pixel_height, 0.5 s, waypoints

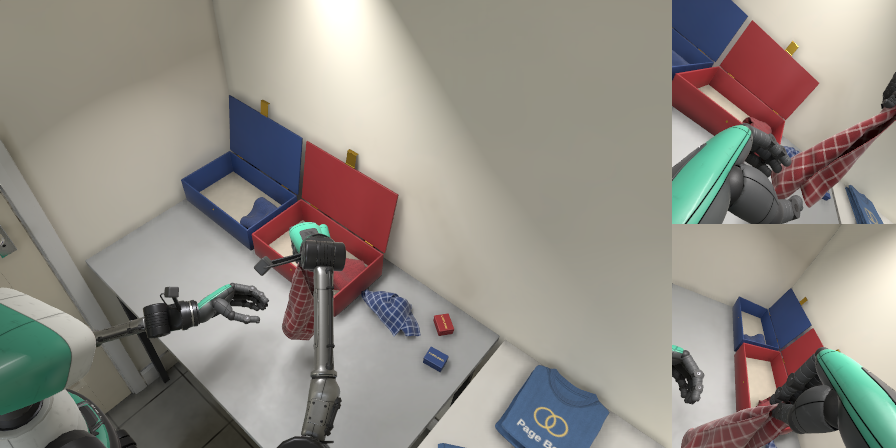R -80 844 696, -5 98 19, -26 -20 95, 0, tips 14 41 125, 22 49 125, 4 48 126, -13 47 122, -27 49 109. L -188 1000 678, 94 22 -26, -26 -4 -96, 36, tips 15 -21 124, 21 -72 126, 4 -72 126, -12 -73 122, -28 -75 109. Base. Camera 1205, -1 73 69, 100 1 0

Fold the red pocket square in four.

R301259362t504523491i497488496m501493496r500501500l500500500 L265314204496477500499t500499500i500500500m500500500r500500500l500500500 B500500500
